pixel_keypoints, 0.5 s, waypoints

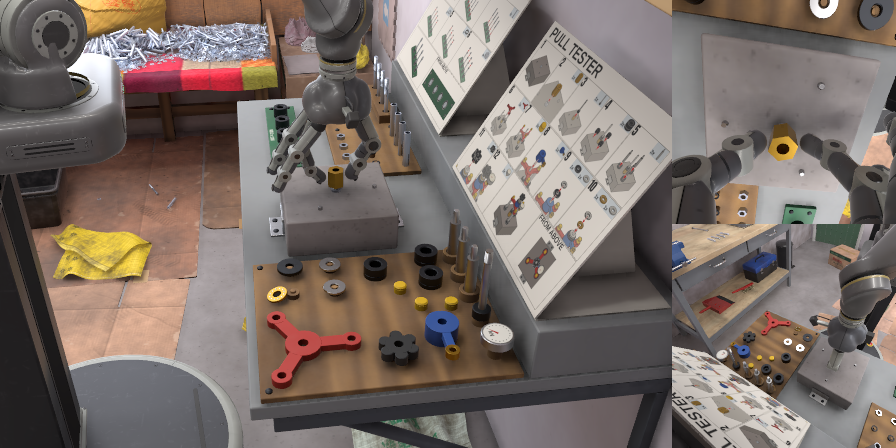R -1 -94 1263, -2 83 56, -98 10 -19, 33, tips 0 -30 176, 30 104 172, 0 27 178, -30 104 172. Camera 716, 0 -84 -55

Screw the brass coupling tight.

R500321502503406514494428484t500500500i500518487m500502500r500518487
